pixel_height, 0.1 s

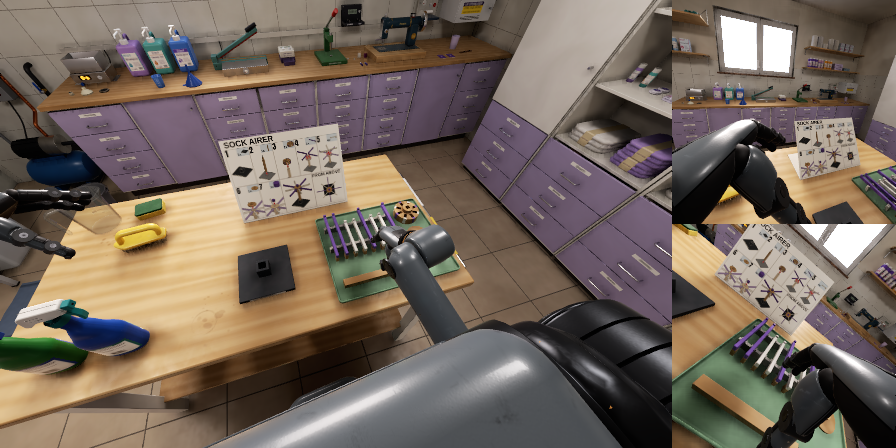R 141 588 354, -1 100 0, -27 0 96, 96, tips 17 -13 122, 29 106 123, 6 107 125, -13 40 67. L -480 338 269, 63 72 30, 27 16 -95, 96, tips 17 13 122, 29 -106 123, 6 -107 125, -18 -107 121. Base. Head -20 52. Camera 716, 0 78 62, 100 0 0

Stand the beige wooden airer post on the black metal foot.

R384255123t500503501i499497501m500497500r500500500 L072222378 B500500500
